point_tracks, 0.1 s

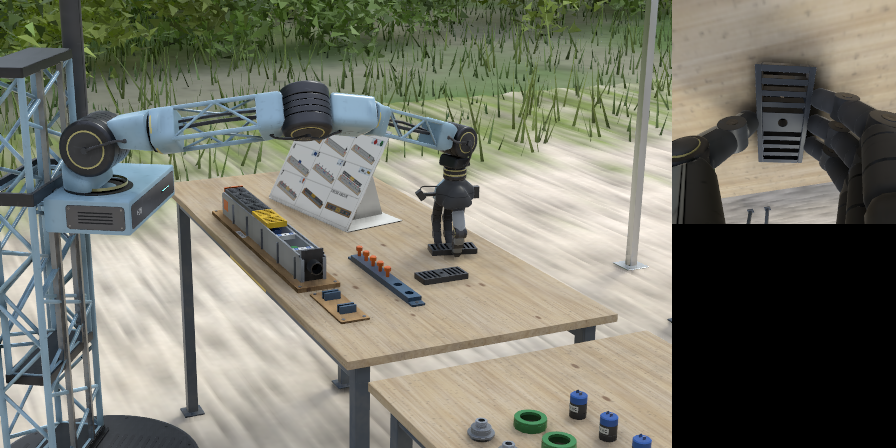R 304 49 2876, 1 95 32, -15 -32 94, 51, tips 0 -39 175, 30 35 178, 0 35 178, -30 35 178. Base. Camera 925, 0 -96 -30
0: (453.1, 197.8, 2.837)
1: (455.3, 246.4, 2.843)
2: (448.5, 237.3, 2.909)
3: (0.000, -0.039, 0.175)
4: (0.030, 0.035, 0.178)
5: (0.000, 0.035, 0.178)
6: (-0.030, 0.035, 0.178)
base: (0.000, 0.000, 0.000)

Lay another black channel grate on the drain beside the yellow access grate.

0: (448.1, 184.1, 2.824)
1: (448.6, 231.9, 2.836)
2: (445.3, 225.0, 2.889)
3: (0.000, -0.024, 0.172)
4: (0.030, 0.027, 0.176)
5: (0.000, 0.027, 0.176)
6: (-0.030, 0.026, 0.176)
